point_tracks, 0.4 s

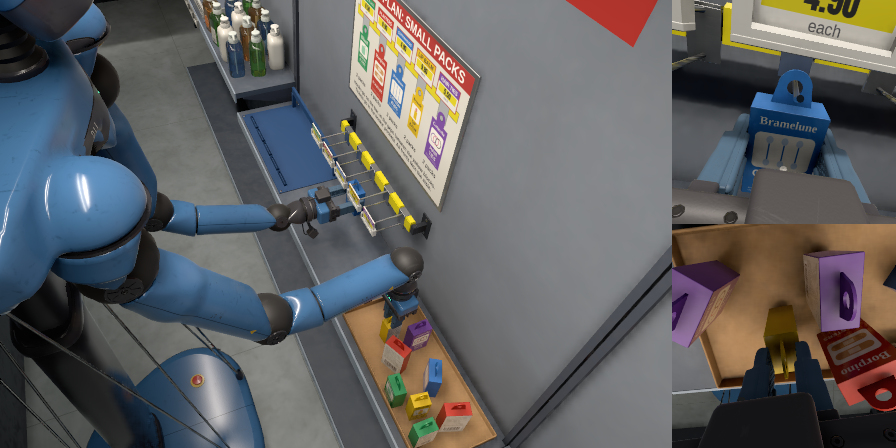R 141 232 1271, -4 65 76, 46 68 -57, 22. L 51 -79 1436, 92 -28 29, 40 70 -59, 56. Base. Camera 1988, 4 -65 -76
0: (398.6, 289.9, 1.180)
1: (387.6, 310.4, 1.282)
2: (396.5, 323.7, 1.259)
10: (313.2, 206.3, 1.401)
11: (359.0, 204.2, 1.413)
12: (347.6, 185.7, 1.458)
base: (0.000, 0.000, 0.000)

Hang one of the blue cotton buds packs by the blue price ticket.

0: (398.7, 290.0, 1.181)
1: (387.8, 310.4, 1.283)
2: (396.7, 323.7, 1.259)
10: (323.7, 203.5, 1.411)
11: (368.8, 201.0, 1.425)
12: (357.8, 183.7, 1.467)
